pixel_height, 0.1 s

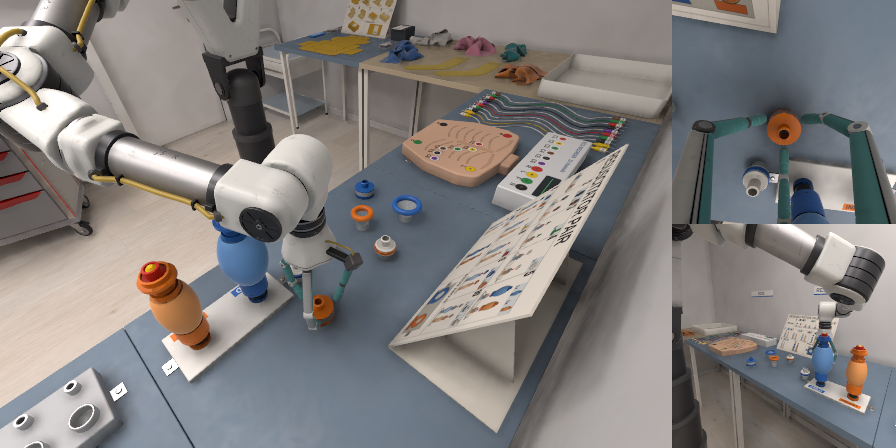R -62 506 341, 0 100 1, -90 0 -43, 60, tips 0 -37 199, 31 18 199, -31 18 199. Base. Camera 540, -4 67 74, 100 6 0

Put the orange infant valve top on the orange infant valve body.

R319307024500500500491t500504500i496498501m503498500 B500500500
